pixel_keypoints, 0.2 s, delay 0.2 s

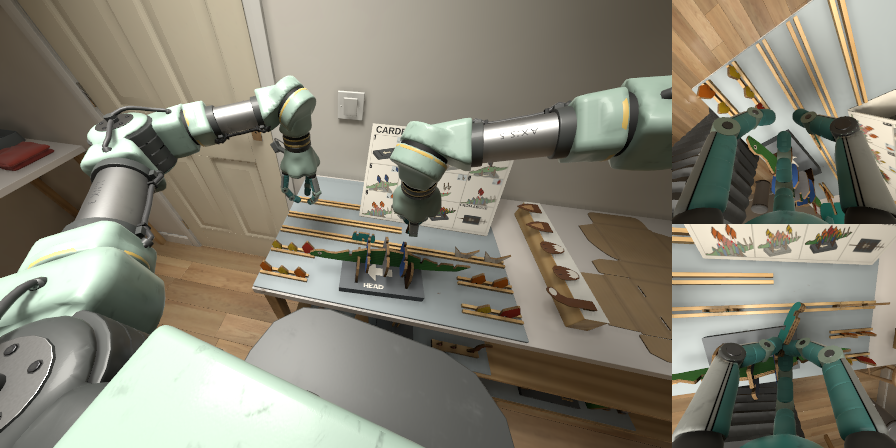R 183 -3 535, 23 43 87, 73 51 -45, 1, tips 0 -11 145, 5 5 143, -6 6 144. L -85 -76 614, 0 66 75, 21 -73 65, 24, tips 0 20 147, 17 -10 146, -17 -10 147. Base. Camera 586, 0 -66 -75

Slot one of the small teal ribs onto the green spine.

R601475409579508437594515438t500520488i480487483m521486483 L463400500471451496466463504i500500500m500500500 B500500500
